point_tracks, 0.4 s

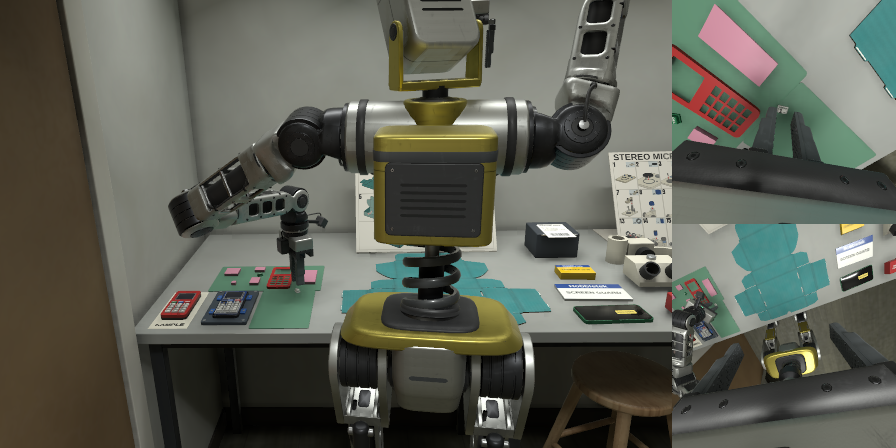R 258 -341 1131, 3 95 31, 98 3 -17, 110. L -97 138 1363, 3 95 30, 45 26 -85, 20. Base. Camera 589, -3 -95 -31
0: (459.7, 0.2, 1.094)
1: (425.9, 62.3, 1.142)
2: (489.0, 60.8, 1.120)
10: (294.2, 232.6, 1.326)
11: (300.0, 280.0, 1.346)
12: (293.9, 274.6, 1.380)
base: (0.000, 0.000, 0.000)

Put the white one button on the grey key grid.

0: (459.9, 0.2, 1.094)
1: (426.1, 62.4, 1.142)
2: (489.2, 60.8, 1.120)
10: (295.4, 234.5, 1.329)
11: (301.0, 281.7, 1.349)
12: (294.9, 276.3, 1.383)
